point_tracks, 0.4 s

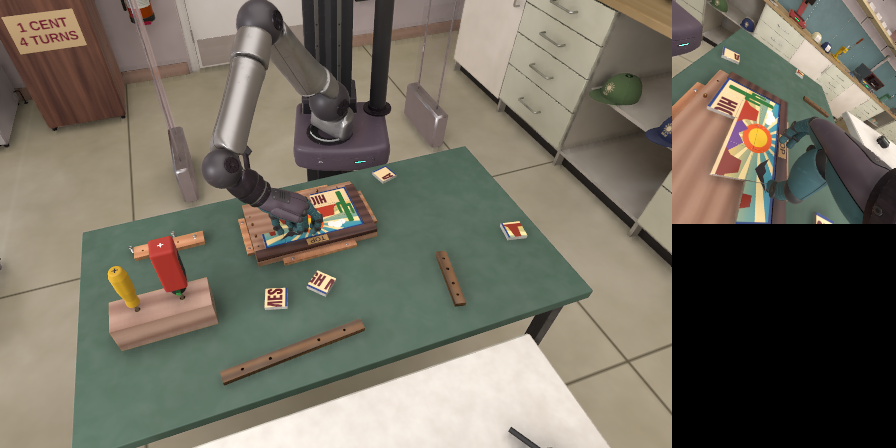R -90 10 1045, 9 67 73, 99 -10 -3, 58, tips 15 11 124, 24 84 125, 7 83 125, -10 40 66, -21 39 59. Base. Camera 1675, 0 -69 -73
0: (286.7, 189.2, 0.957)
1: (278.5, 229.3, 1.046)
2: (312.5, 225.8, 1.044)
3: (0.015, 0.011, 0.124)
4: (0.024, 0.084, 0.125)
5: (0.007, 0.083, 0.125)
6: (-0.010, 0.040, 0.066)
7: (-0.021, 0.039, 0.059)
base: (0.000, 0.000, 0.000)

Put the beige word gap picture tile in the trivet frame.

0: (315.7, 226.0, 0.890)
1: (301.8, 258.7, 0.988)
2: (334.5, 270.8, 0.965)
4: (0.024, 0.083, 0.125)
5: (0.007, 0.084, 0.125)
